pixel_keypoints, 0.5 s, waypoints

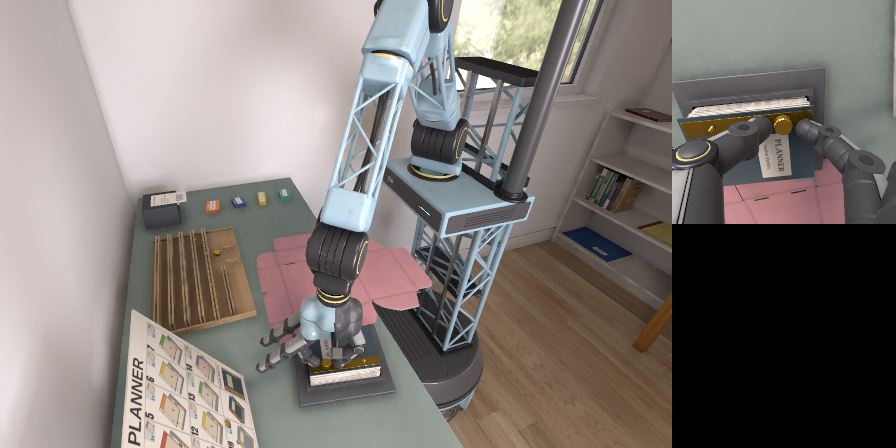R -19 273 738, -8 83 55, -100 -5 -8, 24, tips 0 -25 176, 30 125 157, 0 23 178, -30 125 157. Base. Camera 717, 3 -84 -55

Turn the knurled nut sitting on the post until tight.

R494638501495699499485698502t500506501i500500500m500492500r500500500 B500500500
